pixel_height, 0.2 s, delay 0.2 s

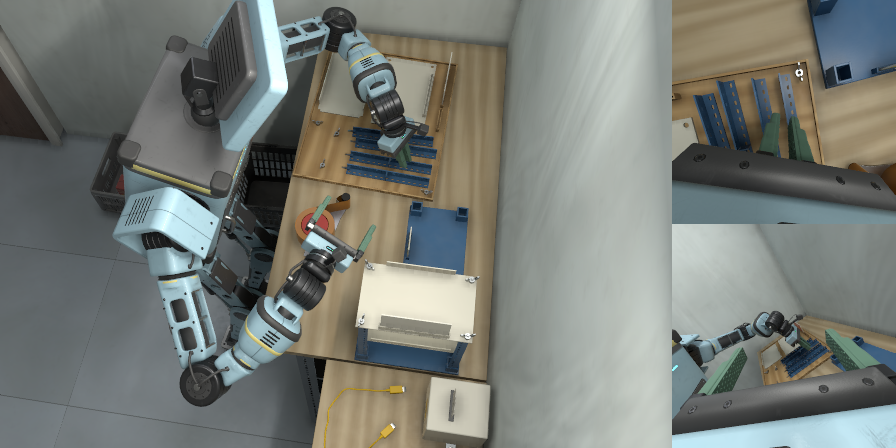R -1 1433 766, 46 7 88, 83 31 -46, 110. L 157 1696 1082, 27 94 -20, -58 0 -81, 13. Base. Camera 1778, -2 89 46, 100 2 0

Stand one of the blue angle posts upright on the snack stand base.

R348215345 L402138073500456501500 B500500500
